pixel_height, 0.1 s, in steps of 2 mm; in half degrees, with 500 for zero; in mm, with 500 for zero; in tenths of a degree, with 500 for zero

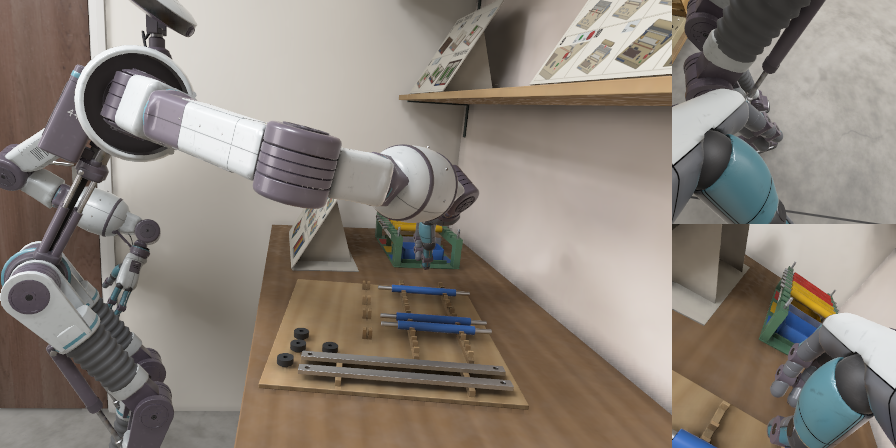R 245 359 1219, 2 98 17, 3 -17 98, 21, tips 21 37 153, 34 78 155, 9 79 155. L -711 661 1561, -62 78 8, -40 -39 83, 119, tips 21 14 152, 30 -130 154, 6 -130 154. Base. Camera 1280, 1 23 97, 100 -6 0

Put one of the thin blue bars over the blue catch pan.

R424268452495502501499t500500500i500500500m500500499 L107298310i500500500m500500500 B500500500
